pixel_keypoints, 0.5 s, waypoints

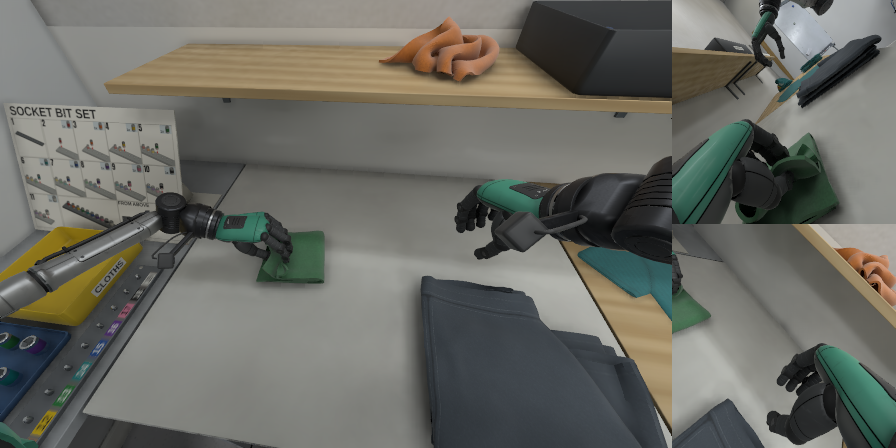R 209 21 413, -2 58 81, -21 -80 56, 32, tips 15 23 125, 21 70 125, 4 71 125, -13 71 122, -27 72 110. L -121 73 580, 52 61 61, -86 35 38, 3, tips 15 -43 121, 21 -62 125, 4 -60 125, -13 -55 122, -27 -57 109. Base. Head 8 38. Camera 1296, -2 -70 -71

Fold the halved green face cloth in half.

R679437498643540502628501496t500500499i500499500m500499500r500499500l500499500 L401499499438551498444548502t502496499i499507498m500503498r500496500l499497500
